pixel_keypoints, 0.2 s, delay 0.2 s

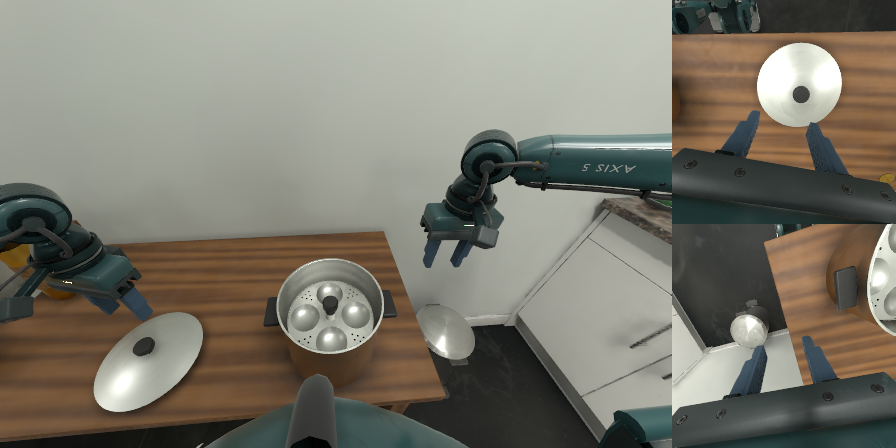R 208 71 439, -1 78 62, -100 1 -3, 46. L -373 152 399, 0 79 61, -99 -10 13, 60. Base. Camera 549, 0 -79 -62

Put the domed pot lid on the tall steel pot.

R627477501 L257605630280654605315664609 B500500500
